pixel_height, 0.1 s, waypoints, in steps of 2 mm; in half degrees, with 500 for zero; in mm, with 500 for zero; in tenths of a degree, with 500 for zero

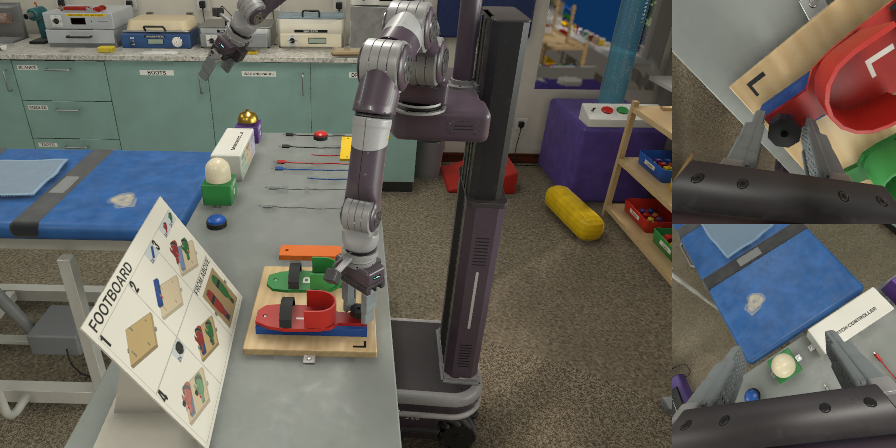R -340 378 1567, -56 78 28, 44 0 90, 91. L 49 704 896, 1 100 -1, -66 1 75, 43. Base. Camera 1571, 0 49 87, 100 0 0

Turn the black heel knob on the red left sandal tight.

R215069597 L357310433500543500484 B500500500
